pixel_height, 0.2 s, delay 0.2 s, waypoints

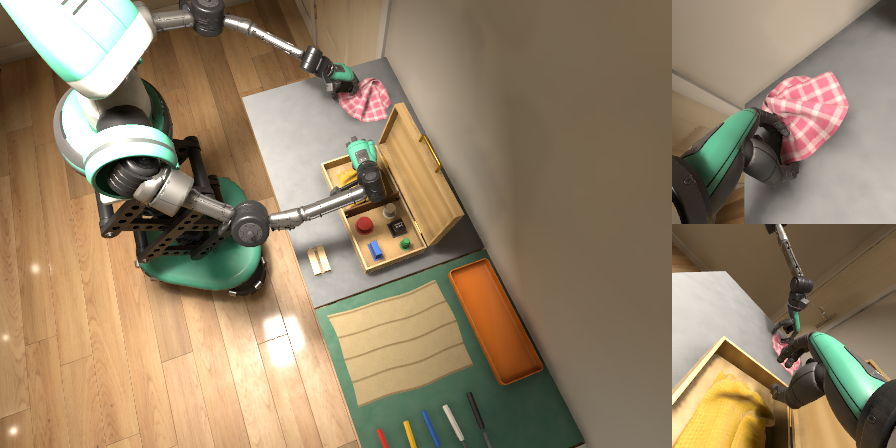R 68 1125 674, 8 90 43, -33 -38 86, 34, tips 15 22 124, 24 71 125, 6 71 125, -10 41 66, -21 39 59. L 32 1211 975, 0 100 0, -91 0 -42, 44, tips 15 -17 124, 24 -76 125, 6 -76 125, -10 -41 65, -21 -39 60. Base. Camera 1230, 0 93 38, 100 0 0

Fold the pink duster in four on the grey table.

R356156106500500500499t500500500i500500500m500500500r500500500l501500500 L342095011500500500500t500500500i500500500m500500500r500500500l501500500 B500501500
